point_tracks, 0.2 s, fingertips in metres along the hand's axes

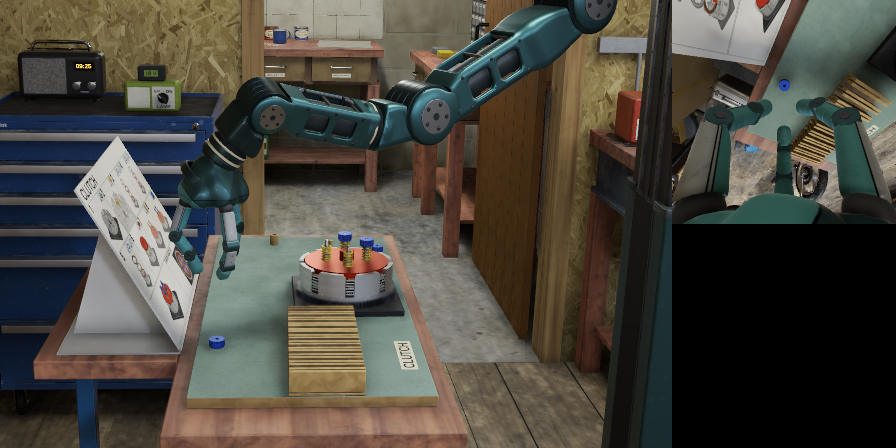R -175 58 1433, -2 96 27, 100 1 3, 34, tips 0 -25 153, 22 13 153, -22 12 153. Base. Camera 597, 2 -96 -27
0: (212.8, 182.3, 1.400)
1: (195.4, 262.8, 1.432)
2: (232.7, 263.1, 1.434)
3 thumb: (0.000, -0.025, 0.153)
4 index: (0.022, 0.013, 0.153)
5 middle: (-0.022, 0.012, 0.153)
base: (0.000, 0.000, 0.000)

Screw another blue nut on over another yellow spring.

0: (213.1, 196.6, 1.406)
1: (195.7, 276.4, 1.438)
2: (232.8, 276.8, 1.440)
